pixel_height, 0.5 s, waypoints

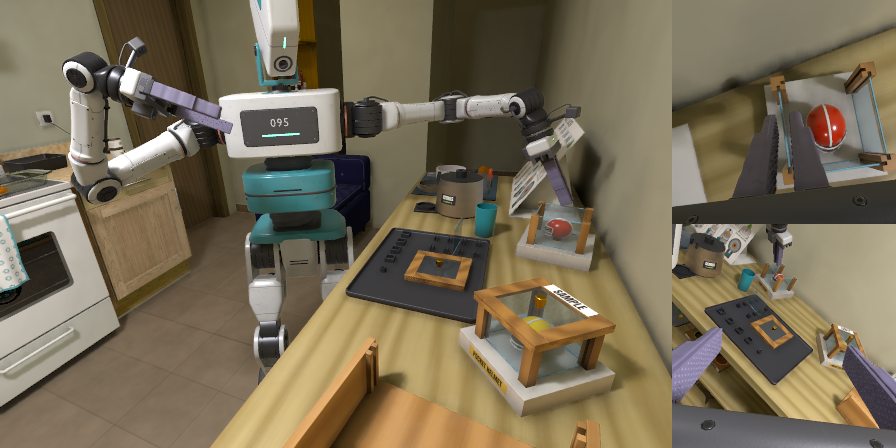R -238 74 742, 92 39 2, 16 -33 -93, 128. L 560 321 841, 38 88 -29, -60 0 -80, 13. Base. Camera 446, -2 39 92, 100 6 0

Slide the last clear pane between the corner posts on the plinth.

R220119371 L537196134500546500509 B500500500
